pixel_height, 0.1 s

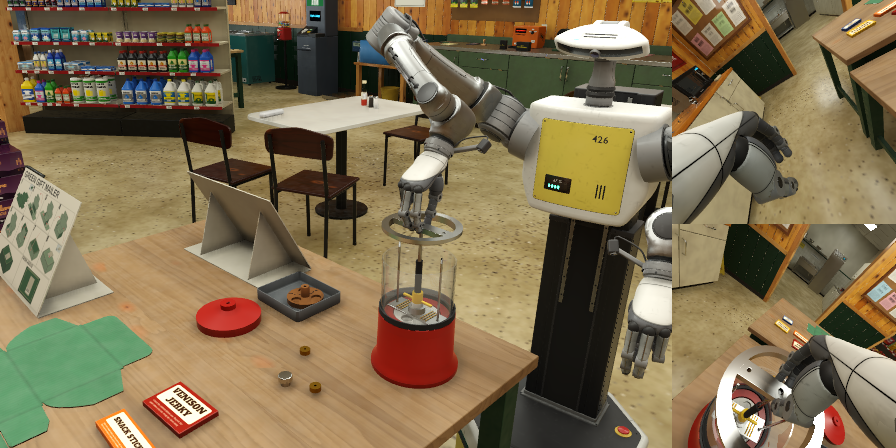R 179 448 1123, 0 100 -1, -73 -1 -68, 22, tips 15 31 134, 25 69 135, 7 69 135, -11 47 60. L 513 590 833, 0 100 0, 50 0 87, 30, tips 15 -27 134, 25 -73 135, 7 -74 135, -11 -44 71. Base. Camera 794, 0 37 93, 100 0 0

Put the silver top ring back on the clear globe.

R420224343500500500485t500527490i498486496m499486494r500499500 L633360204500500500501t500501499i501501500m500500500r500500500
